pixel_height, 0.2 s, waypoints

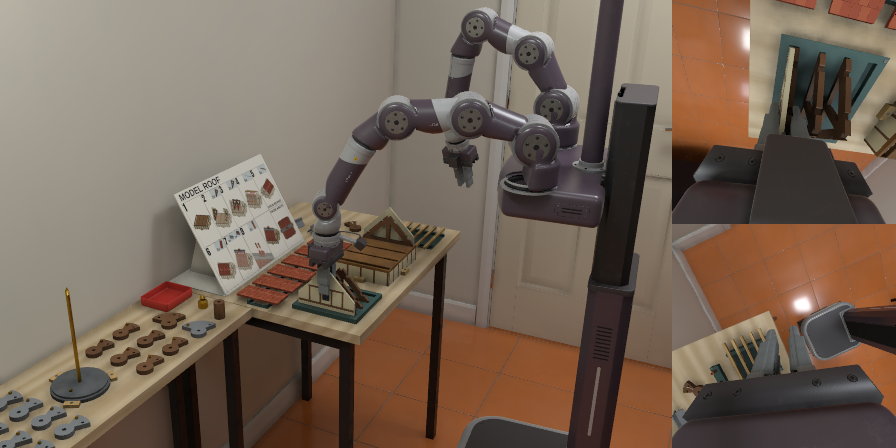R 397 759 2240, 25 94 21, 77 -7 -63, 18. L -21 876 1750, 0 100 0, 46 0 89, 16. Base. Camera 948, 0 37 93, 100 0 0

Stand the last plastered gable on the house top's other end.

R464180189 L325273110500500500484 B500500500
